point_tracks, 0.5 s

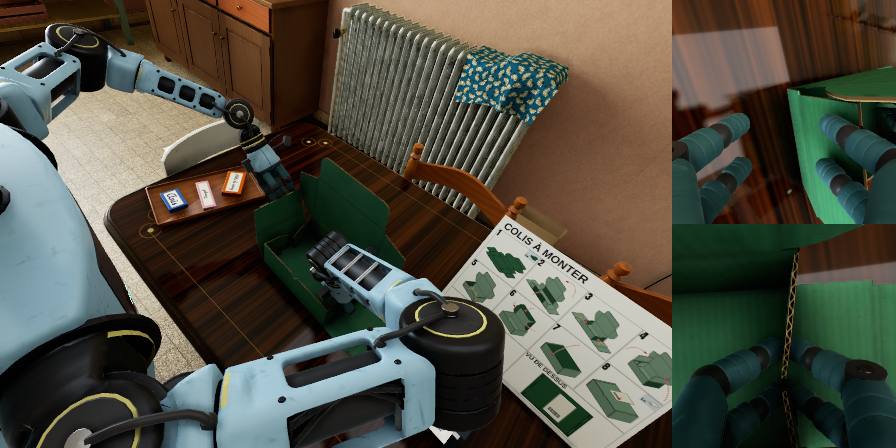R 25 166 785, 15 50 85, 64 61 -47, 0, tips 20 -5 131, 19 8 131, -19 9 129, -19 -5 128. L -140 -75 888, 40 82 42, 49 20 -85, 48, tips 18 32 131, 19 -32 131, -19 -33 131, -19 32 131. Base. Camera 715, 13 -68 -72
0: (338.5, 276.2, 0.682)
1: (342.9, 292.3, 0.790)
2: (348.6, 298.5, 0.780)
3: (0.020, -0.005, 0.131)
4: (0.019, 0.008, 0.131)
5: (-0.019, 0.009, 0.129)
6: (-0.019, -0.005, 0.128)
10: (258.3, 152.3, 0.838)
11: (286.0, 195.8, 0.860)
12: (276.6, 192.5, 0.917)
13: (0.018, 0.032, 0.131)
14: (0.019, -0.032, 0.131)
15: (-0.019, -0.033, 0.131)
16: (-0.019, 0.032, 0.131)
base: (0.000, 0.000, 0.000)

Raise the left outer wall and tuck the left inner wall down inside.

0: (338.7, 277.1, 0.685)
1: (342.7, 293.4, 0.792)
2: (348.4, 299.6, 0.782)
3: (0.019, 0.019, 0.116)
4: (0.019, -0.028, 0.105)
5: (-0.019, -0.002, 0.124)
6: (-0.019, 0.004, 0.123)
10: (271.2, 170.0, 0.772)
11: (302.8, 211.0, 0.828)
12: (290.2, 199.8, 0.878)
13: (0.018, 0.033, 0.130)
14: (0.019, -0.033, 0.131)
15: (-0.019, -0.032, 0.131)
